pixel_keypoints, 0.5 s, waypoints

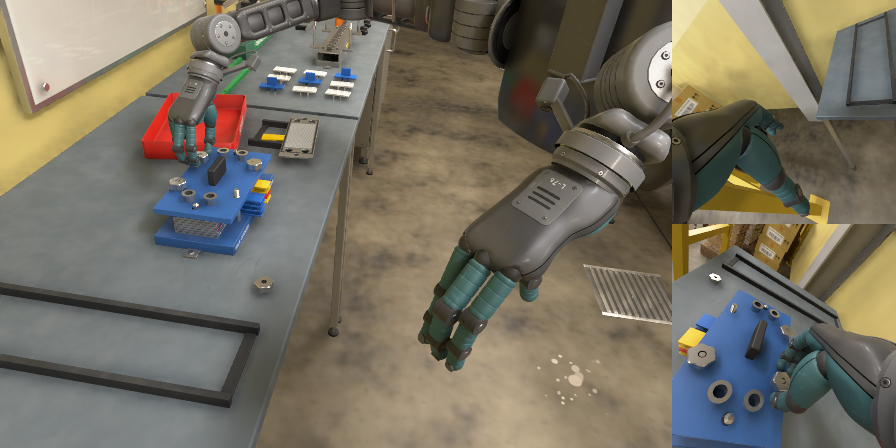R -258 -132 968, -5 83 56, -38 50 -78, 34, tips 15 22 124, 24 71 125, 6 71 125, -10 42 61. L 129 77 443, -5 83 56, 85 -26 46, 96, tips 15 12 123, 21 -106 124, 4 -106 125, -12 -107 122. Base. Camera 533, 5 -83 -56

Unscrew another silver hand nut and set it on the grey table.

R358305502377393489352399514t500500500i500501500m500500500r500499505 L681453500 B500500500
